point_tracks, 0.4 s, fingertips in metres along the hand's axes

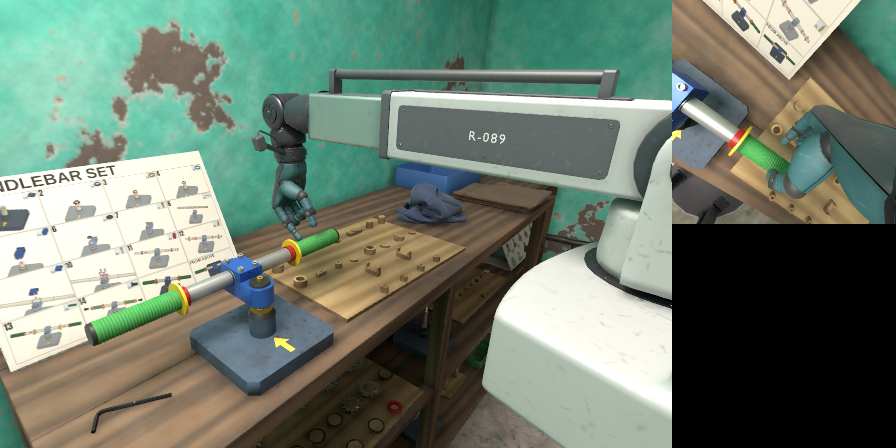R -64 9 788, 51 83 -20, -53 49 69, 22, tips 15 19 122, 15 76 123, 7 36 87, -8 32 78, -18 32 69. Base. Camera 433, 2 -93 -36
0: (274.0, 178.5, 0.812)
1: (308.1, 222.2, 0.773)
2: (298.1, 232.4, 0.803)
3 thumb: (0.015, 0.019, 0.122)
4 index: (0.015, 0.076, 0.123)
5 middle: (0.007, 0.036, 0.087)
6 ring: (-0.008, 0.032, 0.078)
7 little: (-0.018, 0.032, 0.069)
base: (0.000, 0.000, 0.000)

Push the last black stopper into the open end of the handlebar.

0: (271.9, 175.4, 0.814)
1: (305.8, 218.7, 0.775)
2: (296.0, 229.0, 0.805)
5 middle: (0.006, 0.036, 0.086)
6 ring: (-0.008, 0.031, 0.077)
7 little: (-0.018, 0.032, 0.071)
